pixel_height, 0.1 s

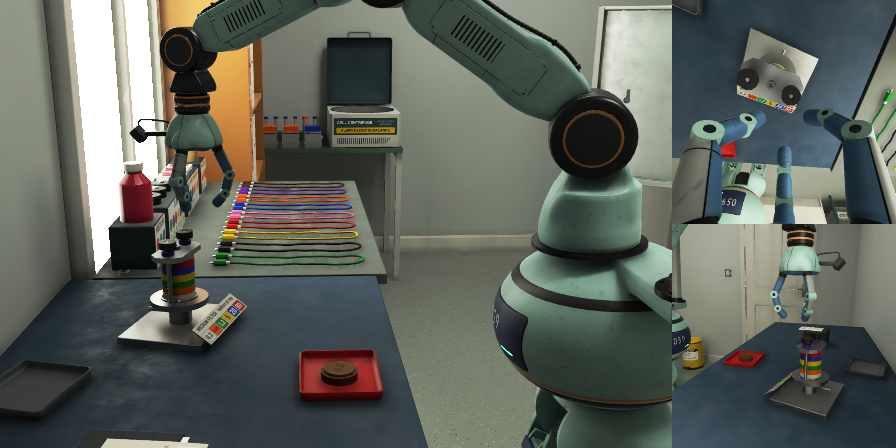R -240 288 1217, 0 100 1, 37 0 93, 51, tips 0 -33 146, 30 16 147, -29 17 147. Base. Camera 516, 0 26 96, 100 0 0

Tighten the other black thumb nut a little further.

R209192240500500499499t500500501i499500500m500500500 B500500500
